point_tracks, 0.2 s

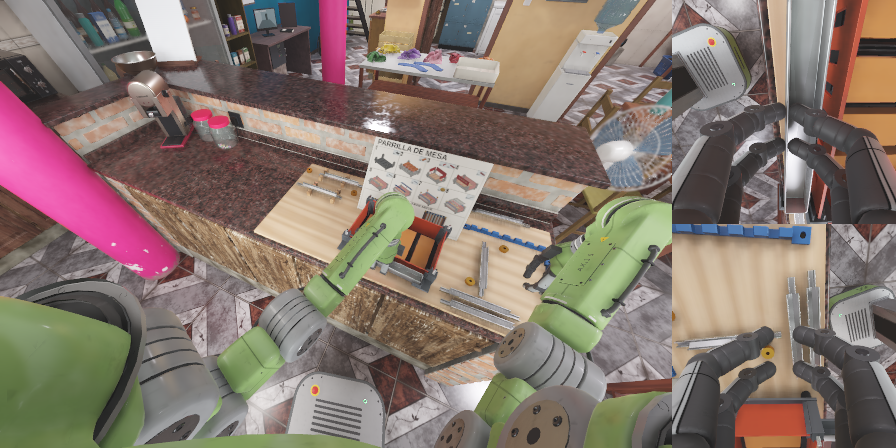R 522 153 584, 0 63 78, -49 68 -55, 16, tips 18 -16 147, 18 16 147, -18 16 147, -18 -16 147. L 141 127 698, 5 61 79, 51 -70 50, 1, tips 19 11 145, 18 -6 145, -18 -5 146, -18 12 145. Base. Camera 1664, 0 -63 -78
0: (573.6, 258.7, 0.490)
1: (535.3, 276.2, 0.594)
2: (535.3, 287.6, 0.574)
3: (0.018, -0.016, 0.147)
4: (0.018, 0.016, 0.147)
5: (-0.018, 0.016, 0.147)
6: (-0.018, -0.016, 0.147)
10: (385.2, 242.9, 0.603)
11: (381.7, 261.1, 0.703)
12: (379.0, 266.3, 0.692)
13: (0.019, 0.011, 0.145)
14: (0.018, -0.006, 0.145)
15: (-0.018, -0.005, 0.146)
16: (-0.018, 0.012, 0.145)
base: (0.000, 0.000, 0.000)

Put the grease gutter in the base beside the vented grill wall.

0: (573.5, 258.7, 0.490)
1: (535.3, 276.2, 0.594)
2: (535.3, 287.5, 0.574)
10: (385.2, 243.0, 0.603)
11: (382.0, 260.8, 0.704)
12: (378.9, 266.8, 0.692)
13: (0.019, 0.013, 0.144)
14: (0.018, -0.008, 0.145)
15: (-0.018, -0.006, 0.146)
16: (-0.018, 0.013, 0.144)
